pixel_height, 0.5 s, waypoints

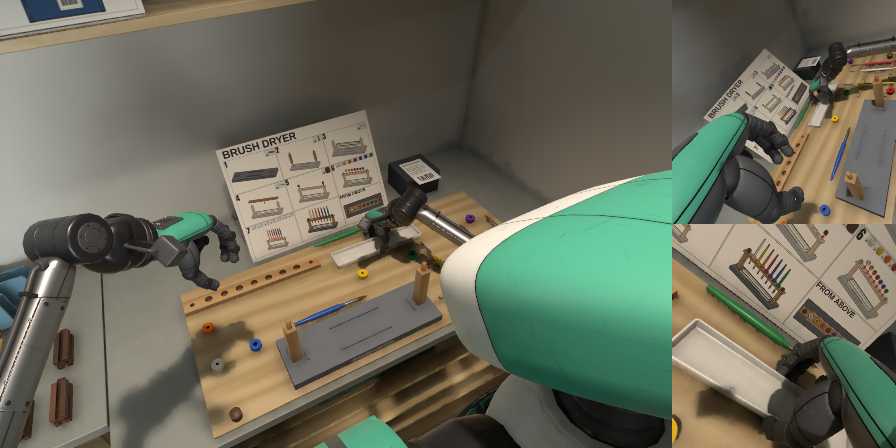R 72 737 750, -1 100 0, -44 0 90, 45, tips 15 17 124, 24 77 125, 6 77 125, -10 40 64, -21 39 58. L -194 434 398, 21 97 10, -31 16 -94, 34, tips 15 -22 124, 23 -72 125, 6 -71 125, -10 -40 66, -21 -39 60. Base. Camera 763, -3 66 75, 100 5 0

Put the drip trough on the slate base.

R374236060499500499485t502525494i499486498m500486496r500500495l501500496 L220267328500500499499t500501500i501501500r500499499l500500500 B500500500
